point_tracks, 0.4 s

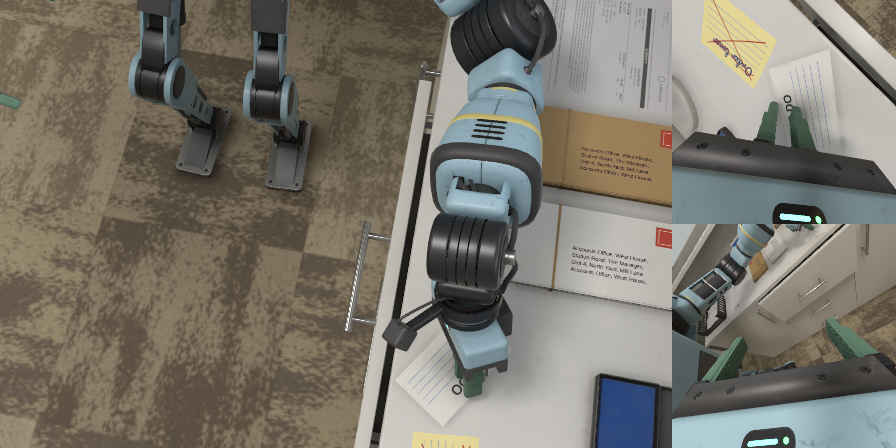R -330 -189 845, 84 28 47, -35 93 7, 110. L 154 178 921, 11 73 67, -23 -64 73, 18. Camera 945, 0 -36 -93
0: (-97.6, -0.9, 0.788)
1: (45.5, -12.4, 0.840)
2: (5.7, 103.3, 0.849)
10: (467.1, 308.6, 0.840)
11: (461.5, 363.9, 0.935)
12: (473.1, 389.5, 0.907)

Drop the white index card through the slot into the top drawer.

0: (-97.3, -0.4, 0.788)
1: (45.8, -11.9, 0.840)
2: (5.9, 103.8, 0.849)
10: (447.4, 307.6, 0.844)
11: (447.7, 360.5, 0.940)
12: (463.5, 384.7, 0.913)
